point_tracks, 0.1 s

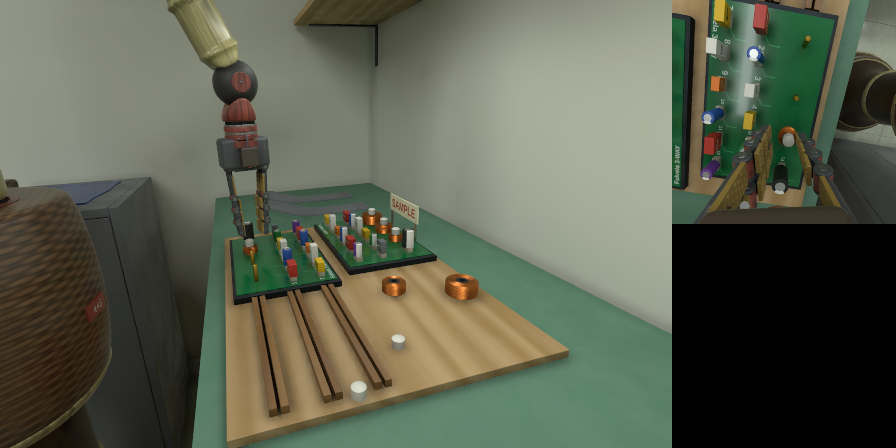R -177 1 765, 4 95 31, -88 18 -45, 32. Camera 325, -4 -95 -31
0: (244.2, 166.5, 0.728)
1: (262.7, 221.2, 0.777)
2: (238.5, 225.7, 0.754)

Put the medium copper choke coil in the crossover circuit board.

0: (263.3, 162.8, 0.701)
1: (286.3, 218.8, 0.755)
2: (250.8, 225.3, 0.721)
